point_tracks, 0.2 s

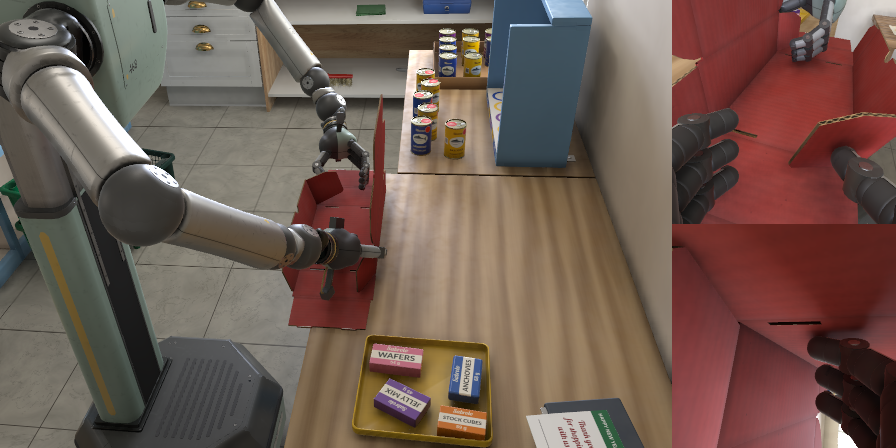R 56 52 1303, 51 6 86, -86 -8 51, 49, tips 0 -37 145, 23 25 144, 0 30 146, -23 30 146. L 19 -103 1507, 13 81 -57, -99 11 -7, 65, tips 0 43 145, 23 -40 147, 0 -40 147, -23 -40 147. Base. Camera 1642, -5 -81 -58
0: (332.3, 247.5, 1.199)
1: (378.3, 250.8, 1.285)
2: (348.0, 247.4, 1.320)
3: (0.000, -0.037, 0.145)
4: (0.023, 0.025, 0.144)
5: (0.000, 0.030, 0.146)
6: (-0.023, 0.030, 0.146)
10: (336.3, 140.3, 1.576)
11: (325.2, 180.5, 1.504)
12: (361.4, 176.6, 1.510)
13: (0.000, 0.043, 0.145)
14: (0.023, -0.040, 0.147)
15: (0.000, -0.040, 0.147)
16: (-0.023, -0.040, 0.147)
base: (0.000, 0.000, 0.000)

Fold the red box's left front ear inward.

0: (331.2, 254.2, 1.204)
1: (377.1, 257.9, 1.289)
2: (348.0, 254.6, 1.324)
3: (0.000, -0.035, 0.144)
4: (0.023, 0.030, 0.146)
10: (342.6, 149.0, 1.541)
11: (325.8, 189.9, 1.473)
12: (362.4, 188.2, 1.471)
13: (0.000, 0.041, 0.145)
